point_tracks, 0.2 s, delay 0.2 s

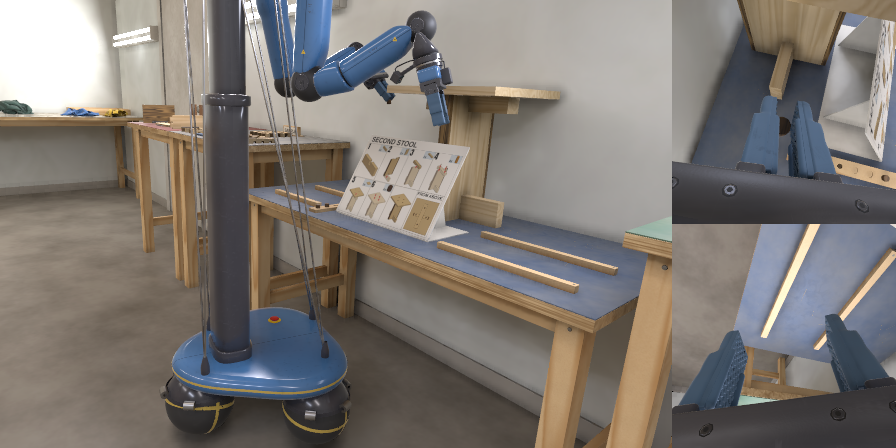R 256 -254 1170, 24 96 12, 35 -20 92, 67. L 196 -471 1770, 54 81 -22, -70 29 -65, 15. Base. Camera 1089, 4 -97 -26
0: (429.0, 69.9, 1.156)
1: (437.1, 119.0, 1.130)
2: (442.2, 119.0, 1.210)
10: (369.9, 71.5, 1.797)
11: (385.1, 96.1, 1.759)
12: (390.9, 95.0, 1.781)
base: (0.000, 0.000, 0.000)

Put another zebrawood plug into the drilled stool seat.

0: (429.1, 69.8, 1.156)
1: (437.1, 119.0, 1.130)
2: (442.3, 119.0, 1.210)
10: (392.0, 51.1, 1.777)
11: (408.9, 75.5, 1.744)
12: (412.0, 75.2, 1.758)
